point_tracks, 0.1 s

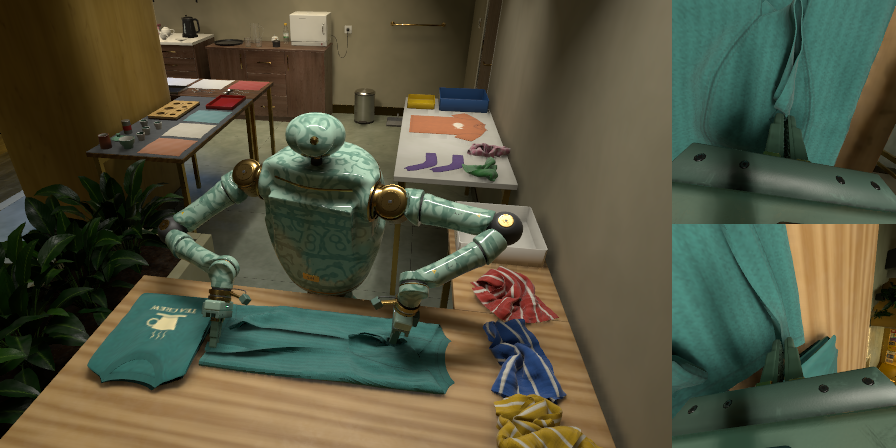R -350 341 1317, -10 98 -16, -12 -17 -98, 4. L 167 331 1332, -19 81 56, 16 -54 83, 4. Base. Camera 1801, 0 -86 -51
0: (218.9, 299.9, 1.336)
1: (214.7, 341.7, 1.329)
2: (211.5, 342.4, 1.305)
10: (403.9, 308.0, 1.265)
11: (392.8, 334.0, 1.342)
12: (392.4, 340.1, 1.322)
base: (0.000, 0.000, 0.000)

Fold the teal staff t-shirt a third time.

0: (218.0, 300.4, 1.328)
1: (215.3, 341.8, 1.332)
2: (210.6, 343.5, 1.299)
10: (404.4, 308.1, 1.265)
11: (393.1, 332.8, 1.346)
12: (392.4, 341.2, 1.319)
